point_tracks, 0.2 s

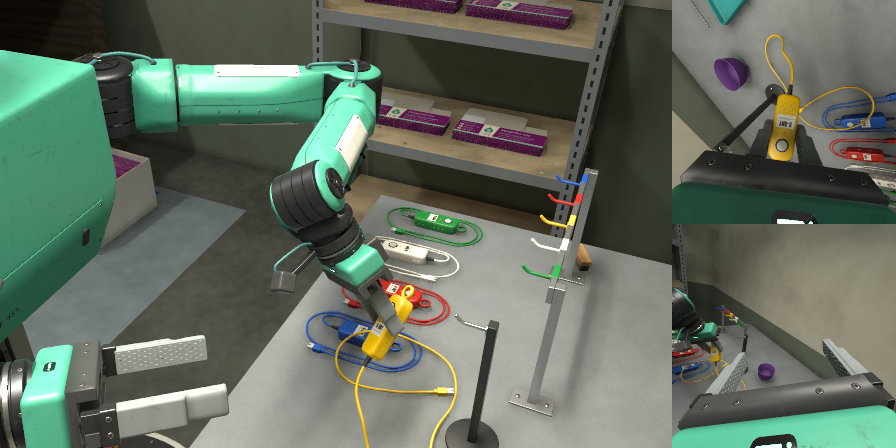R -106 116 527, 95 -11 29, 31 13 -94, 110. L 67 129 906, 49 79 37, -42 -16 90, 34. Camera 805, 1 -82 -57
0: (33.0, 400.9, 0.492)
1: (190.5, 346.8, 0.589)
2: (210.6, 403.6, 0.466)
10: (341.5, 249.8, 0.861)
11: (375.6, 313.7, 0.930)
12: (394.9, 325.3, 0.881)

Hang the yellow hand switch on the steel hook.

0: (32.8, 400.9, 0.492)
1: (190.4, 346.9, 0.589)
2: (210.4, 403.5, 0.466)
10: (345.0, 248.5, 0.858)
11: (386.7, 315.4, 0.911)
12: (392.0, 321.1, 0.892)
